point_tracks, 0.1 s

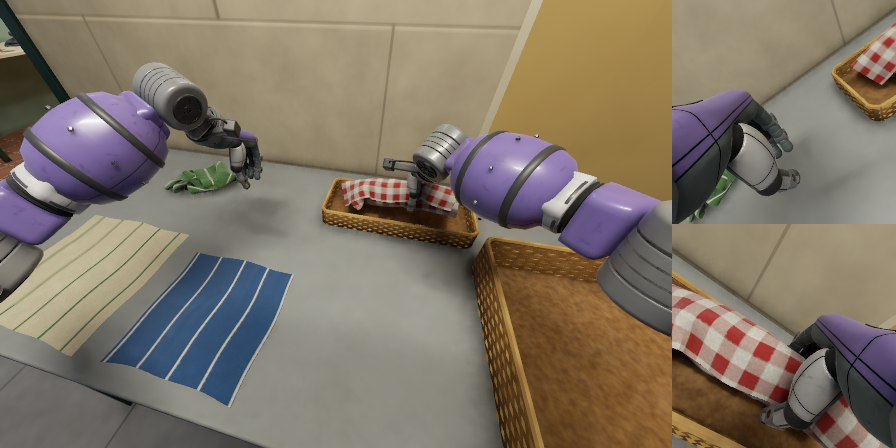R 189 -65 638, 2 67 75, 25 -73 64, 51, tips 17 12 124, 21 79 125, 4 76 126, -13 75 122. L -187 -100 563, 0 73 68, -25 66 -71, 22, tips 15 -28 124, 21 -65 126, 4 -65 125, -12 -66 122. Base. Head 14 43. Camera 470, 0 -73 -68
0: (422.2, 155.0, 0.548)
1: (410.3, 206.6, 0.615)
2: (412.0, 187.7, 0.661)
3: (0.017, 0.012, 0.124)
4: (0.021, 0.079, 0.125)
5: (0.004, 0.076, 0.126)
6: (-0.013, 0.075, 0.122)
10: (234.6, 122.5, 0.481)
11: (244.6, 182.6, 0.548)
12: (254.0, 172.2, 0.578)
13: (0.015, -0.028, 0.124)
14: (0.021, -0.065, 0.126)
15: (0.004, -0.065, 0.125)
16: (-0.012, -0.066, 0.122)
base: (0.000, 0.000, 0.000)
head: (0.251, 0.752)

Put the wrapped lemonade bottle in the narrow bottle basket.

0: (420.7, 160.4, 0.558)
1: (409.3, 208.4, 0.630)
2: (410.6, 193.4, 0.666)
3: (0.020, 0.062, 0.107)
4: (0.020, 0.050, 0.118)
5: (0.004, 0.060, 0.121)
6: (-0.012, 0.069, 0.120)
10: (234.4, 122.4, 0.480)
11: (244.4, 182.6, 0.547)
12: (253.9, 172.1, 0.577)
13: (0.015, -0.027, 0.124)
15: (0.004, -0.066, 0.126)
16: (-0.012, -0.065, 0.121)
